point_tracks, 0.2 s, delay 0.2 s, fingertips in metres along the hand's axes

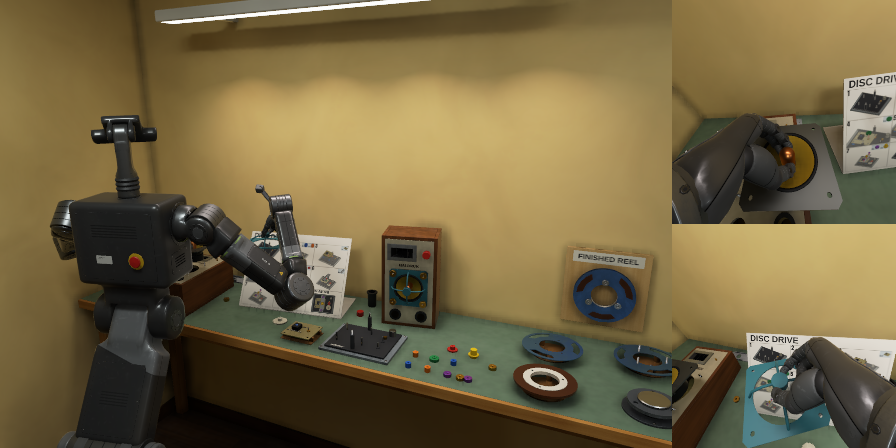R -251 33 1886, -55 67 49, 46 -25 85, 12, tips 15 28 124, 15 66 125, 7 45 63, -10 43 56, -22 42 51. L -554 79 1999, 52 84 16, -12 26 -96, 17, tips 14 -30 124, 24 -62 125, 6 -63 125, -10 -42 56, -22 -42 51. Base. Camera 836, -2 -96 -26
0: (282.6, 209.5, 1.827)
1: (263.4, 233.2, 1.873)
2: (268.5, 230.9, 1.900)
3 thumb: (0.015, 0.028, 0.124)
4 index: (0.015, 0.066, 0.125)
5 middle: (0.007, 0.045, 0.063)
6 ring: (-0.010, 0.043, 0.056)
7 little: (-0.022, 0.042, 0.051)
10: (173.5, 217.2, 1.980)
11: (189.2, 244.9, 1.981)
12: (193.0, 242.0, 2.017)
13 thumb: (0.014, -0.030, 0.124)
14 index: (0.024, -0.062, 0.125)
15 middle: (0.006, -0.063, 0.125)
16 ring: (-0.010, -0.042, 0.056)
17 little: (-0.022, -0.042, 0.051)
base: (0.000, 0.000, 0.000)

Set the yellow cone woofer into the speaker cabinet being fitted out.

0: (282.3, 209.4, 1.828)
1: (264.2, 232.8, 1.878)
2: (267.3, 231.3, 1.895)
3 thumb: (0.017, 0.039, 0.121)
4 index: (0.016, 0.055, 0.122)
6 ring: (-0.010, 0.043, 0.055)
7 little: (-0.021, 0.041, 0.051)
10: (165.4, 224.2, 2.032)
11: (181.6, 250.5, 2.041)
12: (183.9, 248.7, 2.063)
13 thumb: (0.017, -0.053, 0.116)
14 index: (0.022, -0.051, 0.122)
15 middle: (0.005, -0.051, 0.120)
